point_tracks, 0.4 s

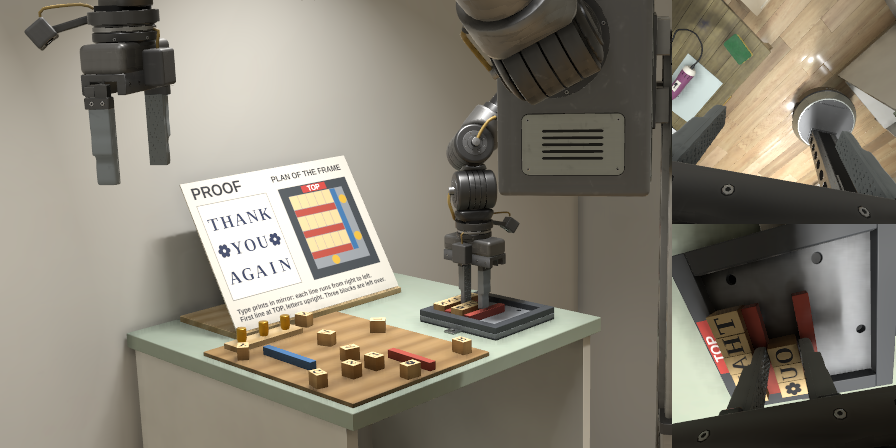R 258 141 2089, 3 98 21, 68 13 -72, 31. L -203 -62 1131, 4 98 21, 26 -21 94, 110. Camera 621, -4 -98 -21
0: (473.2, 235.8, 2.064)
1: (463.2, 296.2, 2.107)
2: (484.2, 301.1, 2.070)
10: (124.5, 41.3, 1.106)
11: (160.3, 151.8, 1.192)
12: (105.1, 172.3, 1.070)

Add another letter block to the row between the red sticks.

0: (471.5, 225.2, 2.058)
1: (461.6, 285.9, 2.102)
2: (482.5, 290.6, 2.065)
10: (124.6, 41.3, 1.106)
11: (160.3, 151.8, 1.192)
12: (105.1, 172.3, 1.069)
